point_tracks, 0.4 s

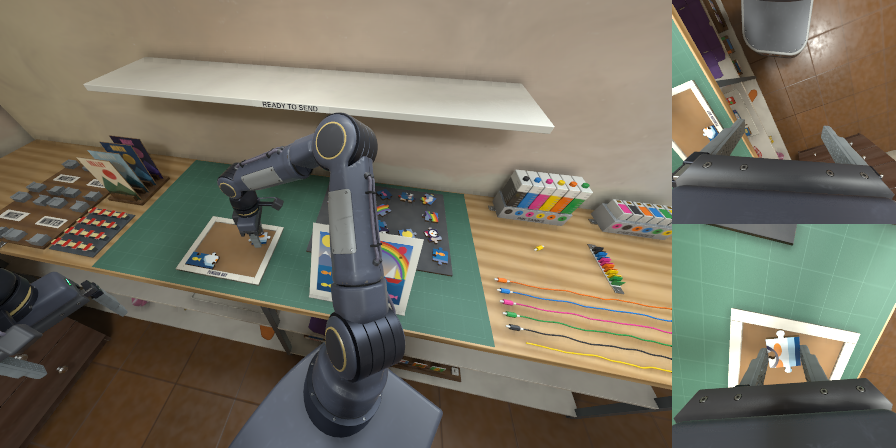R -242 41 777, 0 66 75, 9 75 -66, 44. L -425 189 413, 0 66 75, -60 60 -53, 110. Base. Head -53 49. Camera 675, 0 -66 -75
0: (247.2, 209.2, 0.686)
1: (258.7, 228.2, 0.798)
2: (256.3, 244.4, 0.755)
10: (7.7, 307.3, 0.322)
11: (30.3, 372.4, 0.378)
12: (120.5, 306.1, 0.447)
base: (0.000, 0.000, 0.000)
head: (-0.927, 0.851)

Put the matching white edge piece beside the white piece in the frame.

0: (209.8, 226.6, 0.661)
1: (228.5, 245.0, 0.769)
2: (220.6, 260.0, 0.733)
10: (7.2, 307.5, 0.322)
11: (30.1, 372.5, 0.378)
12: (120.3, 306.1, 0.447)
base: (0.000, 0.000, 0.001)
